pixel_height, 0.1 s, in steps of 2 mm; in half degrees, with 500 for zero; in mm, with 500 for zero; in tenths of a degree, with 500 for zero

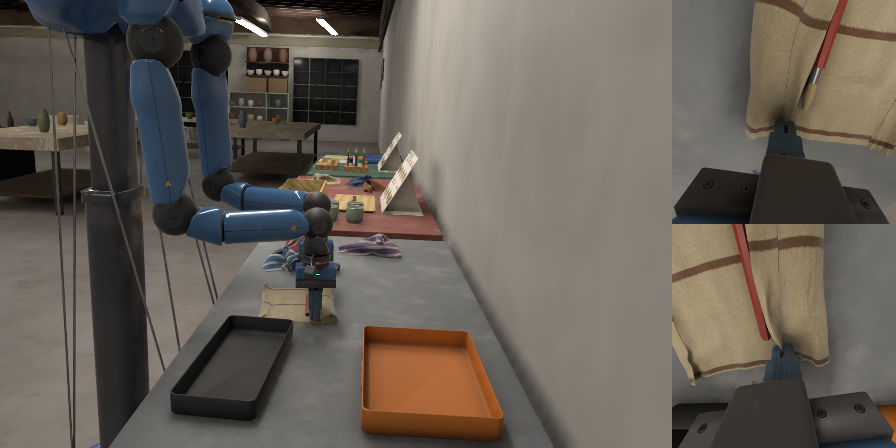R -33 522 1313, 0 100 0, 100 0 7, 2. L -40 522 1538, 0 100 0, -100 0 -7, 2. Base. Camera 1342, 1 22 98, 100 -4 0

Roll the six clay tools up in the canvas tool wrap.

R313311412500500500503 L314281412500501500503 B500500500
